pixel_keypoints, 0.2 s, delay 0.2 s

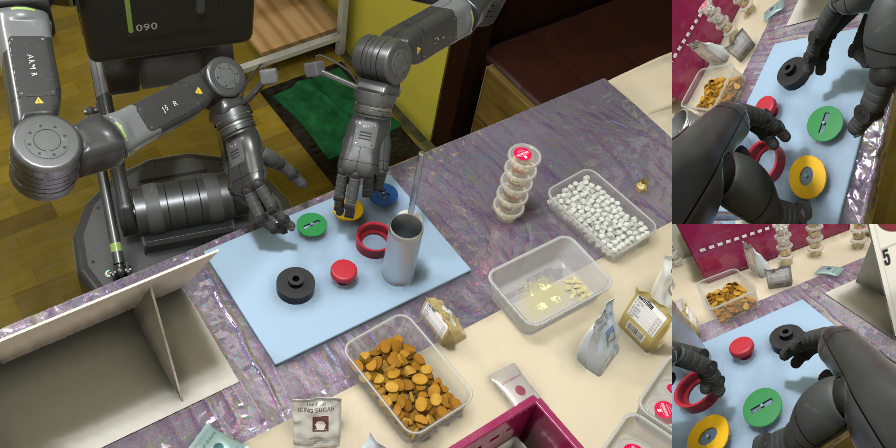R -70 -33 1419, 66 59 46, -22 74 -64, 81, tips 15 -1 124, 24 95 125, 6 95 125, -10 40 66, -21 39 59. L 23 -53 1443, -6 64 77, 21 -75 63, 65, tips 15 -7 124, 24 -87 126, 6 -87 125, -10 -40 66, -22 -39 60. Base. Camera 1139, 6 -64 -77

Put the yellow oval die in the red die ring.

R403397500463432501447504499t500500500i500500500m500500500r500500500l500500500 L517391516516443512508491518t500491500i500506499m500507500r500500500l500500500 B500500500
